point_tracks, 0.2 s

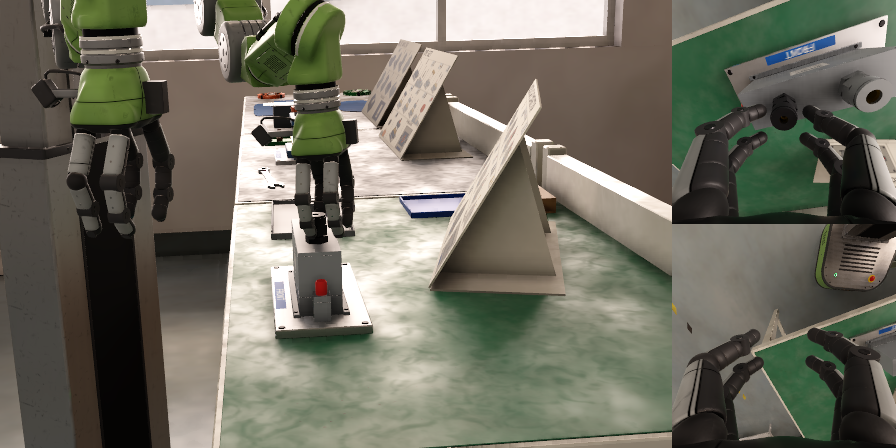R -212 -9 899, 3 97 25, 26 -25 93, 52, tips 18 -34 147, 18 34 146, -18 34 147, -18 -33 146. L -9 -2 1180, 9 97 23, 21 -24 95, 40, tips 19 28 146, 18 -28 147, -18 -28 147, -18 28 147. Base. Camera 412, -3 -97 -24
0: (115.2, 94.6, 0.868)
1: (107.9, 222.5, 0.865)
2: (142.4, 205.4, 0.932)
3: (0.018, -0.034, 0.147)
4: (0.018, 0.034, 0.146)
5: (-0.018, 0.034, 0.147)
6: (-0.018, -0.033, 0.146)
10: (319.2, 131.5, 1.152)
11: (332.8, 215.8, 1.208)
12: (322.9, 226.7, 1.152)
13: (0.019, 0.028, 0.146)
14: (0.018, -0.028, 0.147)
15: (-0.018, -0.028, 0.147)
16: (-0.018, 0.028, 0.147)
base: (0.000, 0.000, 0.000)

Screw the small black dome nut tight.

0: (115.0, 94.4, 0.869)
1: (107.8, 222.3, 0.865)
2: (142.2, 205.3, 0.932)
4: (0.018, 0.034, 0.147)
6: (-0.018, -0.034, 0.146)
10: (319.0, 131.3, 1.157)
11: (322.4, 215.0, 1.216)
12: (333.3, 225.2, 1.160)
14: (0.018, -0.027, 0.146)
15: (-0.018, -0.027, 0.146)
16: (-0.018, 0.027, 0.147)
